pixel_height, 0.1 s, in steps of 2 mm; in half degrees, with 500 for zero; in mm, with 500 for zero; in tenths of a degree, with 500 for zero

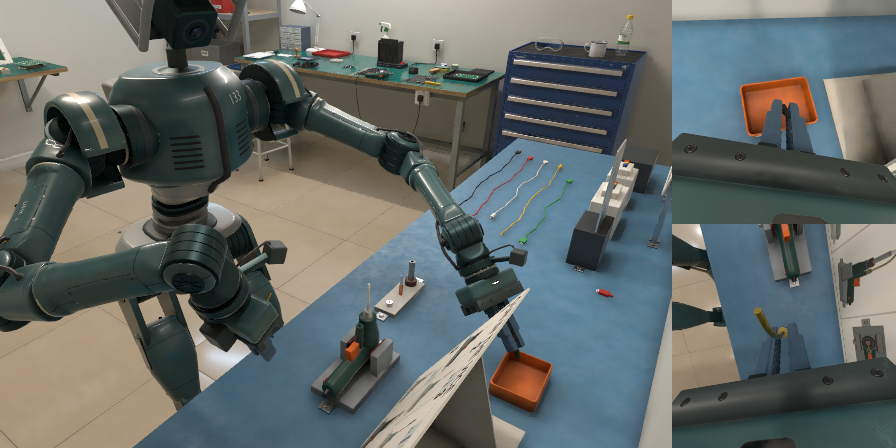R -102 485 541, 25 91 33, 81 -1 -59, 11. L 312 598 683, 39 71 -59, -84 0 -54, 7. Base. Camera 1477, 0 47 88, 100 0 0

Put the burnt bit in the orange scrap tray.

R261347496500500500489 L519354431500500500493
